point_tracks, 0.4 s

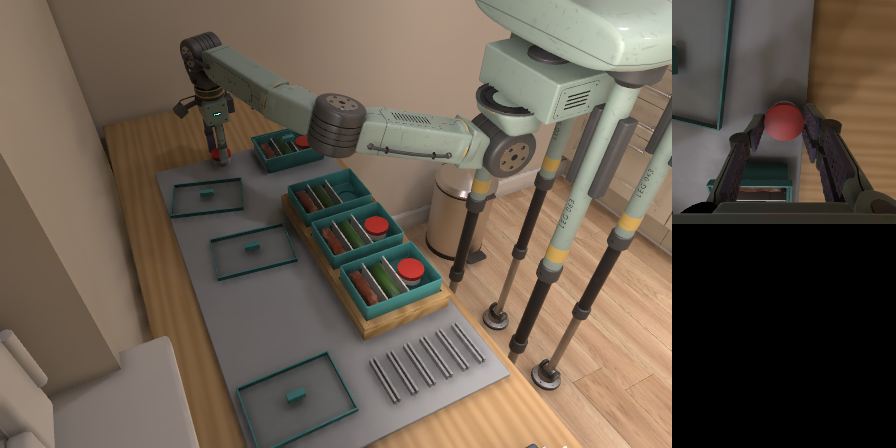R -282 -180 1192, -1 74 67, -43 -61 66, 46. Base. Camera 715, 0 -74 -67
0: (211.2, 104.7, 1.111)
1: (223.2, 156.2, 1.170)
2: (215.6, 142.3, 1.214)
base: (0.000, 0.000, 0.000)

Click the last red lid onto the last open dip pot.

0: (211.4, 107.4, 1.116)
1: (223.1, 157.6, 1.178)
2: (216.6, 145.5, 1.216)
